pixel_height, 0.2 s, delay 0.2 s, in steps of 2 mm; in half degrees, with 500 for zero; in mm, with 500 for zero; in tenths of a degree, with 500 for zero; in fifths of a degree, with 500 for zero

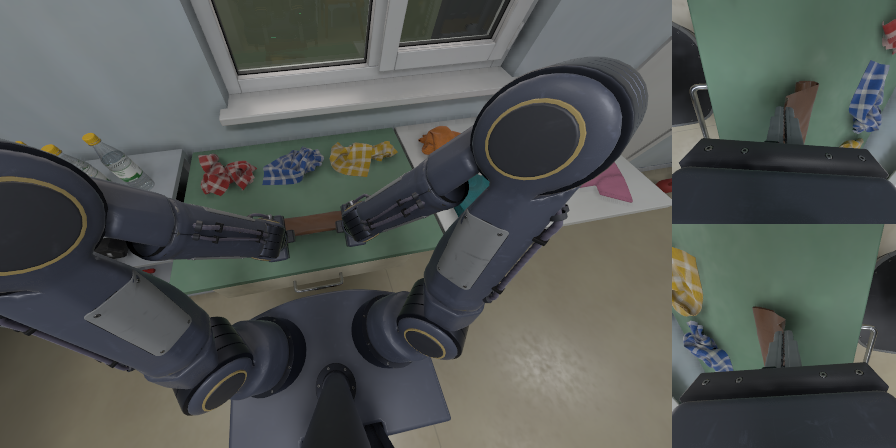R 37 601 335, -8 89 45, 16 45 -88, 2. L -158 597 293, -8 89 45, -16 -45 88, 2. Base. Head -10 60. Camera 1432, 0 87 50, 100 0 0

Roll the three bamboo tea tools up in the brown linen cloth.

R347230405504500500501 L283242407504500501501 B500500500
